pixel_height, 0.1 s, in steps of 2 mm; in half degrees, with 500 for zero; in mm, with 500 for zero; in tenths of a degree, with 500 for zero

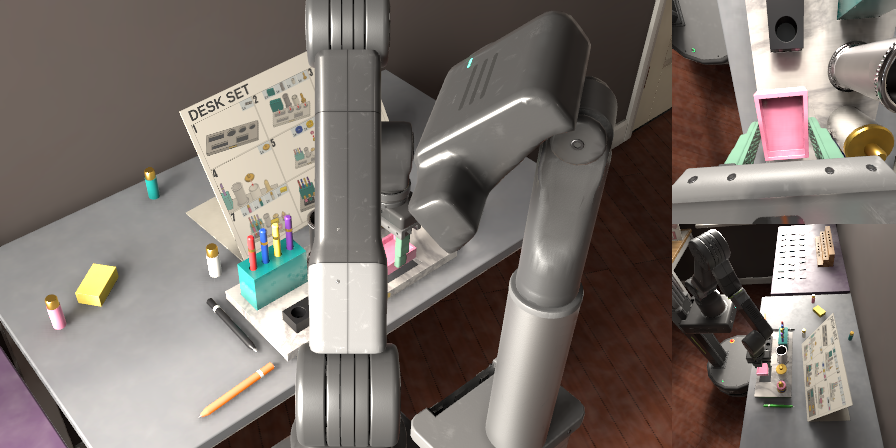R 73 1048 1093, 0 100 -1, -65 0 76, 57. Base. Camera 1926, -1 67 74, 100 2 0

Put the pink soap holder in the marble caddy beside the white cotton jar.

R392248431501503500490 B500500500
